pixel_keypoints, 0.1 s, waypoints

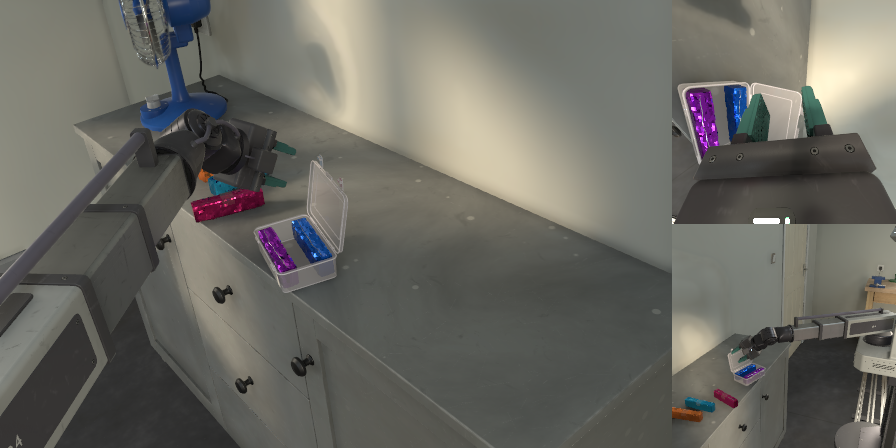R -92 -94 1106, 58 12 80, 29 -95 -7, 42. Base. Camera 644, -10 -84 -53

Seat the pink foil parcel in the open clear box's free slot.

R393390513432450514443396522 B500500500
